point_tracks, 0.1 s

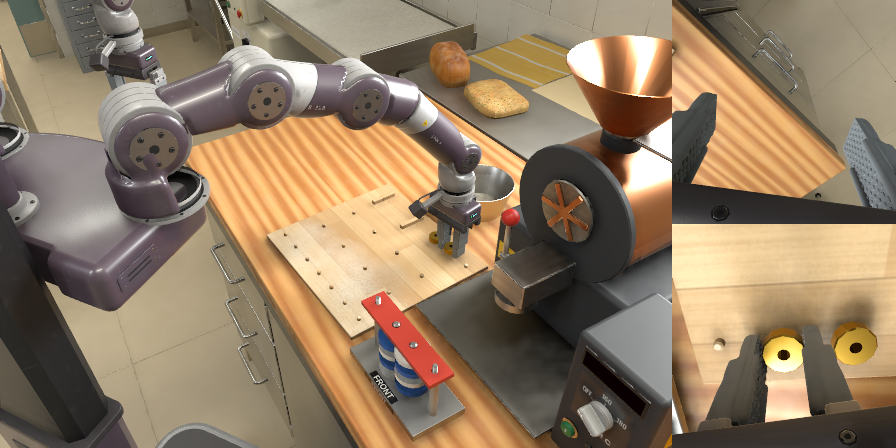R 238 45 1214, 6 78 63, -62 -46 63, 29. L -381 -234 1172, 6 78 63, -89 -24 38, 94. Base. Camera 847, -7 -77 -63
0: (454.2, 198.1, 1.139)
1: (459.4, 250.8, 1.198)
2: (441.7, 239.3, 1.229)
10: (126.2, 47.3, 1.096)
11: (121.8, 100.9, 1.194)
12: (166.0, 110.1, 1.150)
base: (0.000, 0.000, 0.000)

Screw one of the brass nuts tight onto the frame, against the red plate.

0: (452.5, 187.7, 1.113)
1: (452.8, 238.5, 1.182)
2: (444.8, 234.0, 1.194)
10: (125.8, 47.2, 1.096)
11: (121.6, 100.9, 1.193)
12: (165.7, 109.9, 1.150)
